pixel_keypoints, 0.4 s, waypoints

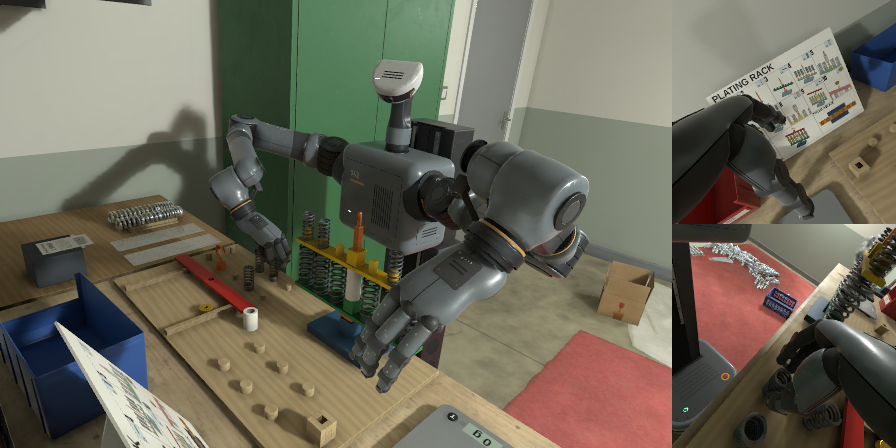R -159 93 1122, 6 85 52, 80 28 -54, 37, tips 17 19 124, 26 74 125, 6 72 125, -13 41 67. L 78 135 514, -22 81 55, 80 -18 58, 96, tips 17 13 122, 29 -106 123, 6 -107 125, -18 -107 121. Camera 1486, 6 -92 -38

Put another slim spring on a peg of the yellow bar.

R431495502431551498443559505t500508499i500493500m500490499r500500500 L601555500598647500529697500
